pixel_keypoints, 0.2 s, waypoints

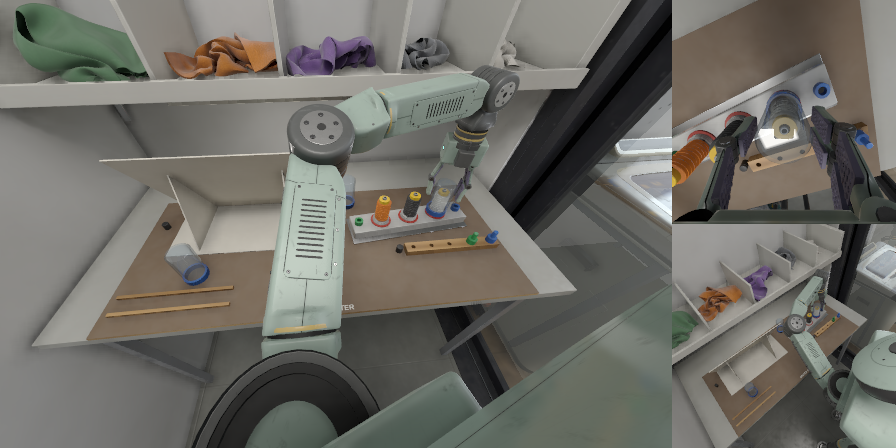R 296 -92 611, 0 68 73, 97 19 -17, 62. Base. Head -24 47. Camera 1307, 0 -68 -73

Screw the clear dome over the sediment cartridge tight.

R625388500593451480620446520 B500500500
